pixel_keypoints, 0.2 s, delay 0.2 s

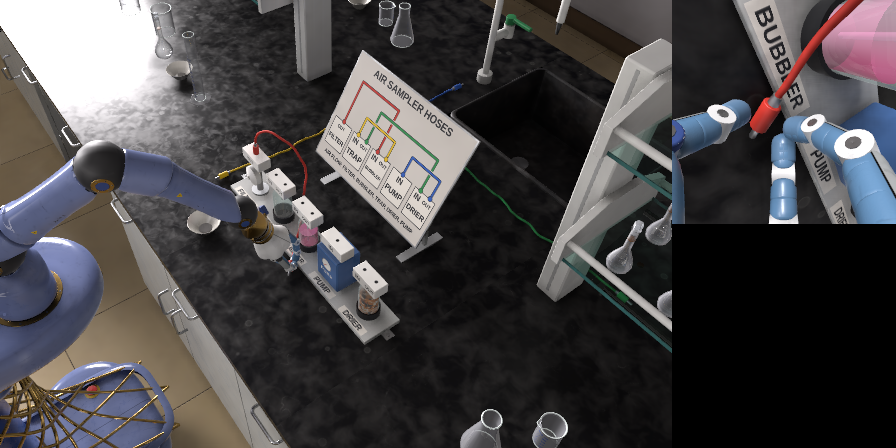R -109 90 1631, 39 46 80, 90 1 -44, 19, tips 0 -35 147, 7 4 147, -8 4 147. Base. Camera 2152, 0 -66 -76

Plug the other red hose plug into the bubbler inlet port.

R435525508453555507463556509t500500500i500500500m501500500 B500500500
